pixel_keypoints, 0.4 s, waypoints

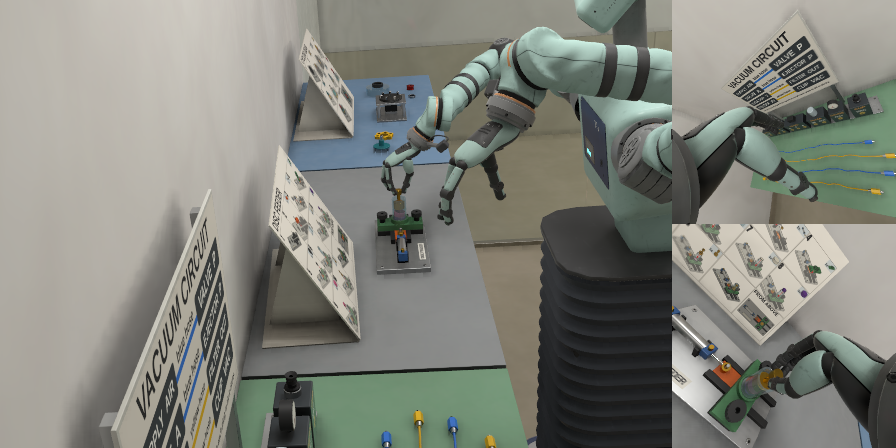R 147 -82 2004, 4 91 41, -100 5 0, 8, tips 12 27 105, 20 48 106, 5 48 105. L 185 -27 1143, 7 90 43, 83 -29 48, 81, tips 13 10 103, 18 -89 104, 3 -90 105. Base. Camera 922, -7 -90 -43

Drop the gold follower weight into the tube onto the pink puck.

R560380502564451502557452502t503512497i498492497m500495498 L635342500662453500607484500t500500500 B500500500
